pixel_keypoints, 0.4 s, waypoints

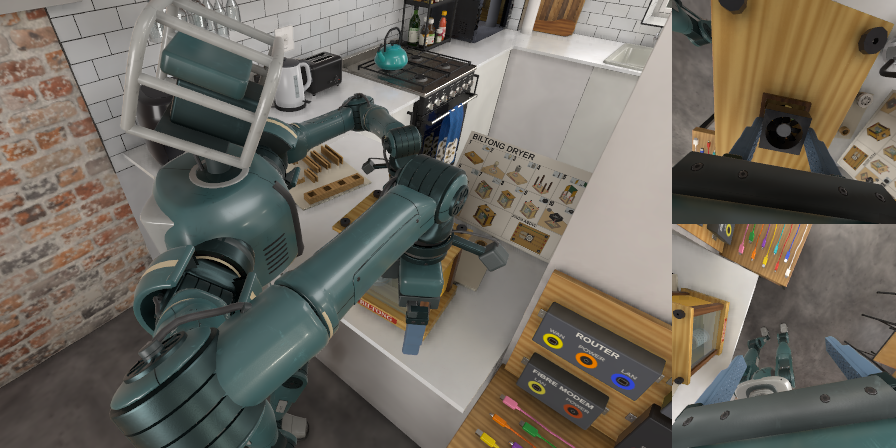R 104 120 569, 0 76 65, -10 65 -76, 110. L 166 -17 978, 12 74 66, 60 -58 55, 55. Base. Camera 899, 0 -76 -65

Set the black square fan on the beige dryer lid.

R583534500 L564430503571478501558502505 B500500500
